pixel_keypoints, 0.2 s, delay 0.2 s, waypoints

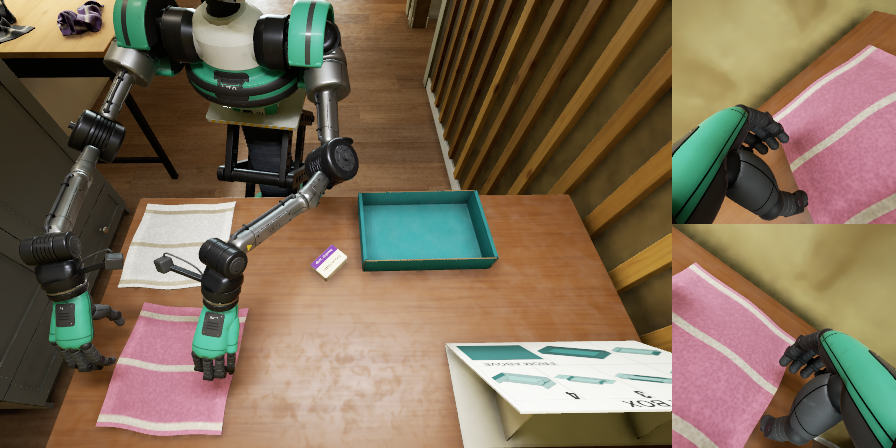R -447 233 679, 9 54 84, 4 84 -55, 60, tips 15 9 124, 21 84 125, 4 84 125, -13 85 121, -27 87 109. L -236 243 669, -10 53 84, 14 -83 54, 59, tips 15 -10 124, 21 -83 125, 4 -83 125, -12 -84 122, -28 -86 110. Base. Camera 774, 0 -55 -84

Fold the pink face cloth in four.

R252677555297667548284732545t500500500i500500500m500500500r500501500l500500500 L370690557388682545376737551t500501500i500500500m500499500r500499500l500501500 B500500500
